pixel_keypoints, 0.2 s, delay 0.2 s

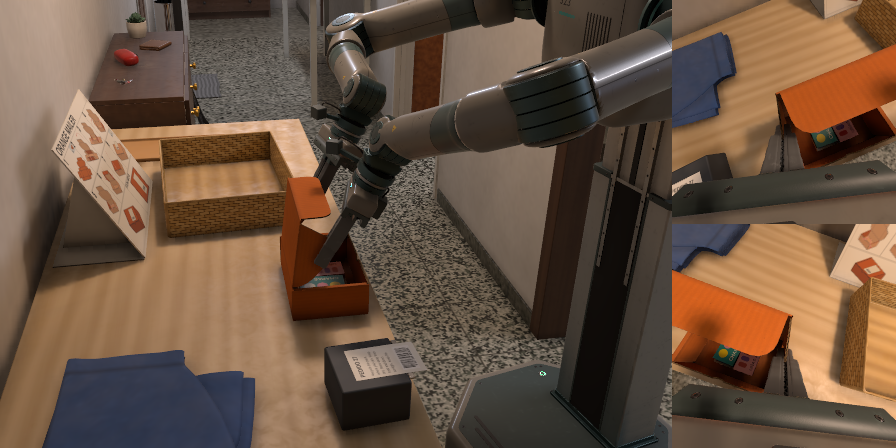R -59 -34 1521, -45 86 26, -38 -44 81, 2. L -24 63 1328, -47 78 41, 8 -42 90, 2. Base. Camera 788, 0 -89 -45

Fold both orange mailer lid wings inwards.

R506412486475484494474480492 L522467525487544511488550515 B500500500
